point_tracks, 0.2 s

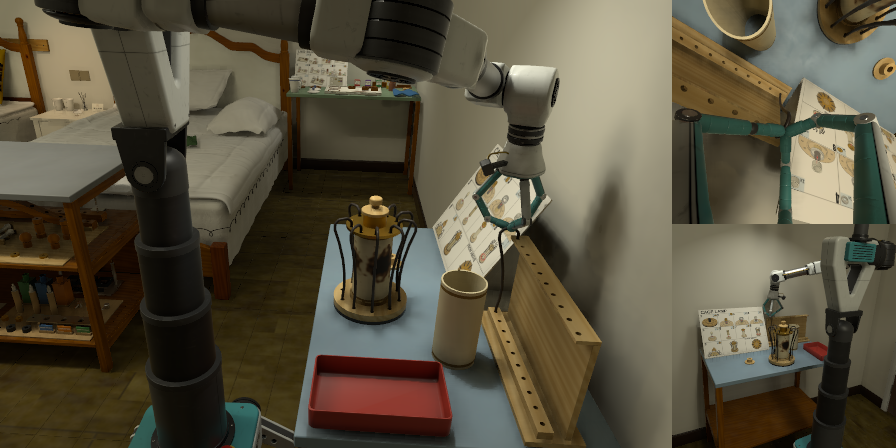R 337 32 941, 3 88 48, 5 -48 88, 0, tips 0 -6 163, 4 6 165, -5 5 165. Base. Camera 601, 2 -91 -42
0: (516.2, 183.1, 0.883)
1: (508.3, 242.0, 0.932)
2: (505.6, 236.7, 0.950)
3: (0.000, -0.006, 0.163)
4: (0.004, 0.006, 0.165)
5: (-0.005, 0.005, 0.165)
base: (0.000, 0.000, 0.000)

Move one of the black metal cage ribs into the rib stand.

0: (516.2, 183.1, 0.883)
1: (508.2, 241.9, 0.932)
2: (505.6, 236.7, 0.950)
3: (0.000, -0.013, 0.166)
4: (0.010, 0.006, 0.165)
5: (-0.010, 0.005, 0.165)
